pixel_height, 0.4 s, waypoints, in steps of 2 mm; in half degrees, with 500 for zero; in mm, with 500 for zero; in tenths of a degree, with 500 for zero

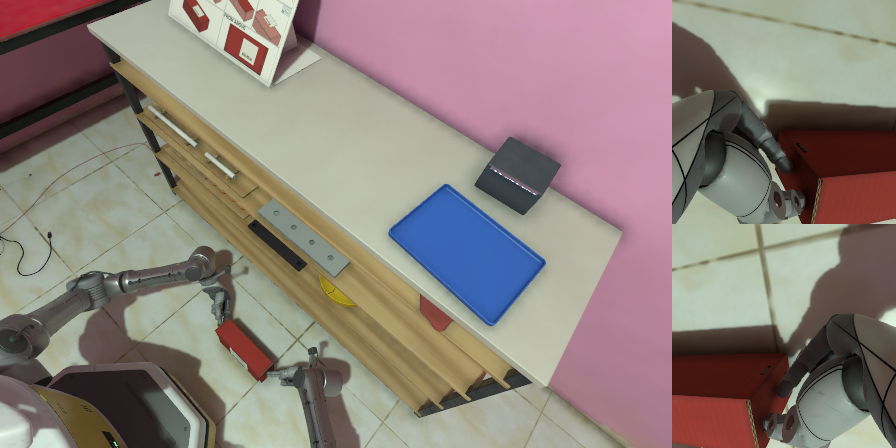R -99 1290 226, -97 26 3, 26 94 23, 8, tips 16 33 134, 17 68 135, 7 47 81, -11 44 72. L -285 1289 391, 14 27 -95, -19 -94 -29, 9, tips 15 -32 134, 17 -68 135, 6 -48 80, -11 -44 71. Base. Camera 1372, 7 84 53, 100 -9 0

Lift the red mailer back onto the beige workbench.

R269372042497500501502t500498501i500501500m500500500r500499500 L222322042498499502502t500502501i499500500m500500500r500500500 B500500500
